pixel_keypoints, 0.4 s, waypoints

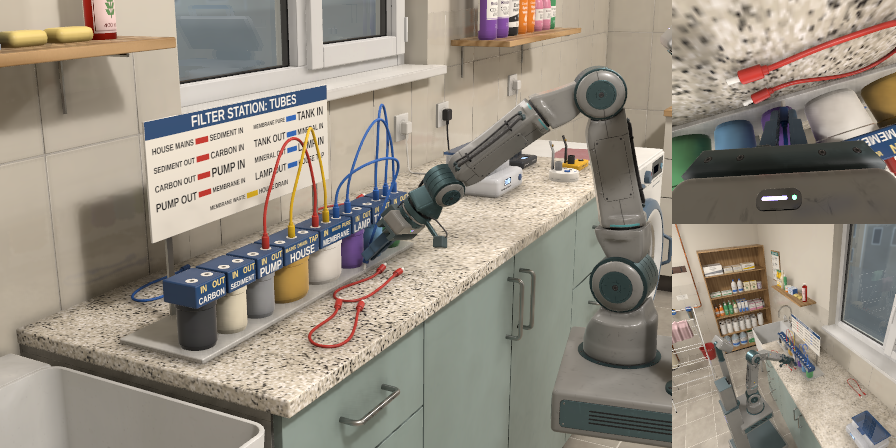R 74 64 1952, -66 64 39, -50 1 -87, 13. Base. Camera 1523, -2 -96 -26

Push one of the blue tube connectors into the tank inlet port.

R579471494543526492538525497 B500500500
